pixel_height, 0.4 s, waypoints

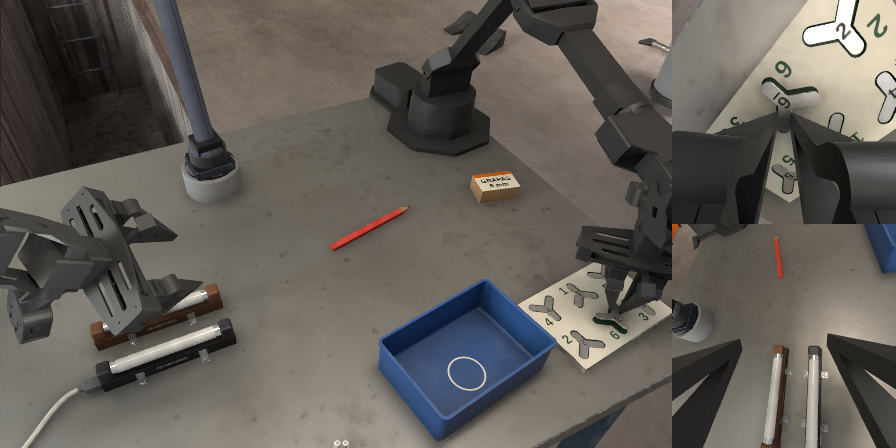R -175 430 394, 45 70 56, 53 29 -79, 66. L 384 566 443, 3 100 -1, -93 3 36, 9. Camera 598, 0 69 73, 100 0 0

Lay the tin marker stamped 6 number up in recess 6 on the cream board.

R177261168500500500500 L615305025501501500496
